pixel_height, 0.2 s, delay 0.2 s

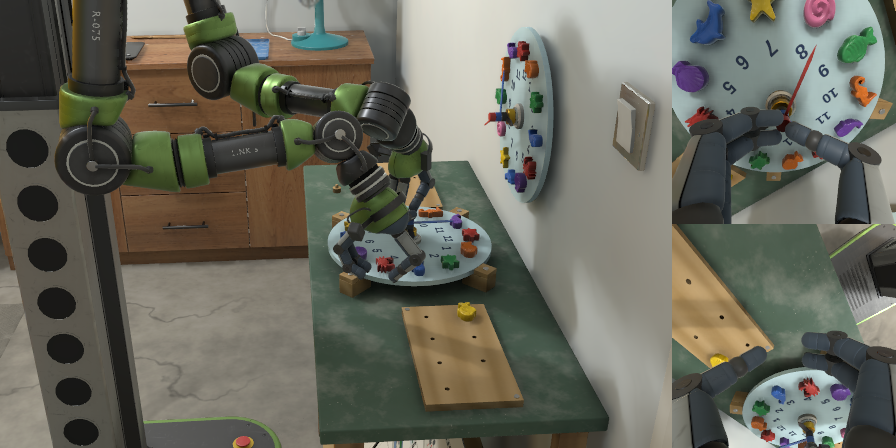R 61 641 1103, 1 100 0, -91 1 42, 34, tips 0 -26 130, 12 25 131, -12 25 131. L 129 639 1327, 5 100 6, 65 -7 75, 2, tips 0 10 128, 12 -9 131, -12 -9 131. Base. Camera 728, 0 44 90, 100 1 0

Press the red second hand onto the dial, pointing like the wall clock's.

R378277086500500500501t500499500i500501500m500500500 L410217082500501500498t500484489i500513492m500513492 B500500500
